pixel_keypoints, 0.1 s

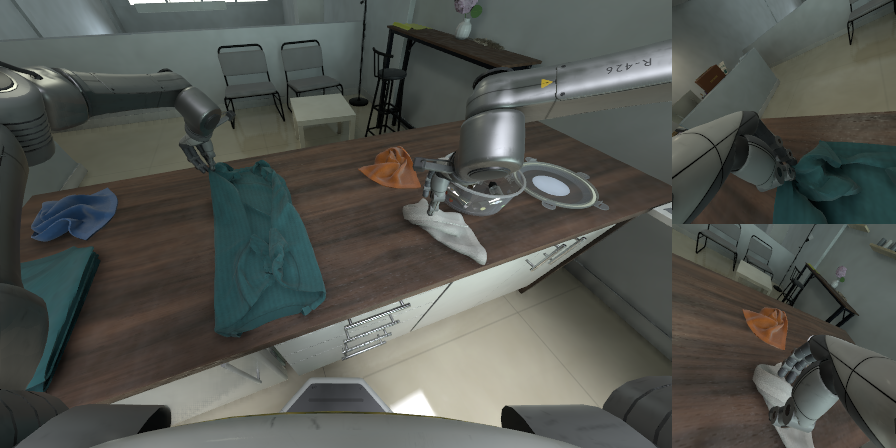R 229 -56 544, 0 65 76, 25 -73 63, 45, tips 14 20 134, 25 81 135, 6 81 135, -11 82 131. L -425 -195 753, 0 66 75, 89 35 -31, 0, tips 17 -41 135, 26 -54 136, 6 -53 136, -11 -51 131. Base. Head 0 49. Camera 1377, 0 -66 -75

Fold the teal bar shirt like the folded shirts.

R611400500593480495592451504t500500500 L352367505371419505367416505t506457476i491525487m500513492r500500500 B500500500 E500500
